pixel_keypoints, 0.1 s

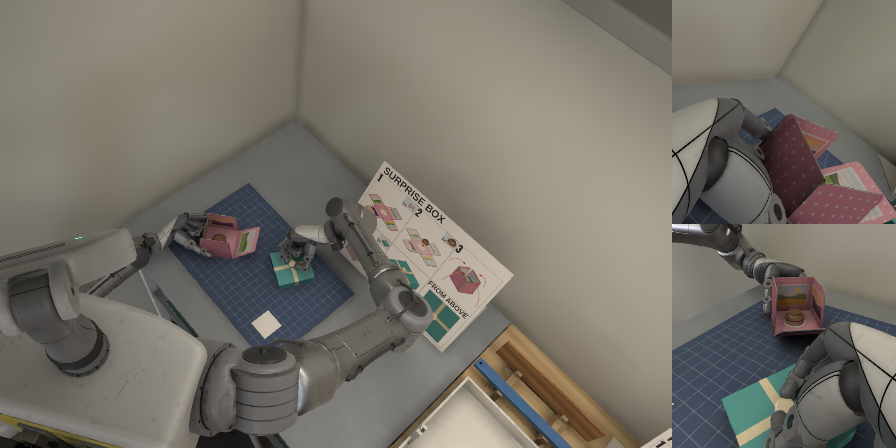R -118 109 1497, -37 80 47, -85 -49 18, 4, tips 17 36 122, 19 65 123, 7 47 76, -11 43 68. L -335 34 1523, 88 30 37, -7 85 -52, 60, tips 10 1 135, 20 -103 136, 7 -48 68, -11 -47 60. Base. Camera 1393, 10 -50 -86

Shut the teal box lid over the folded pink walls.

R474499487457554485451548484t501512495i502489495m500500498r500500497 L333498501375533503379502498t492484501i499514502m500500500r500500500
